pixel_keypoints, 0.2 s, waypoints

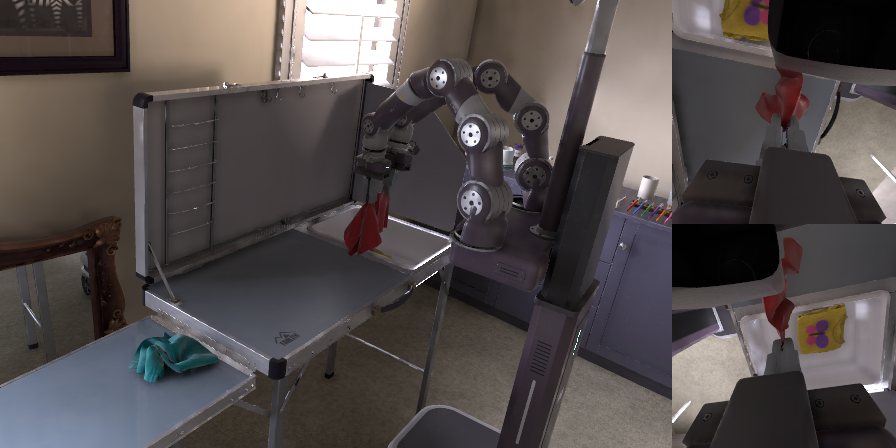R 160 -103 1829, -19 95 26, -81 -30 51, 2. L 100 -77 1746, -5 90 44, 81 30 -50, 10. Base. Camera 1580, 11 -92 -37

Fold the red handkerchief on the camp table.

R558392499552450500549448498 L535402499535461500530458498 B499546500
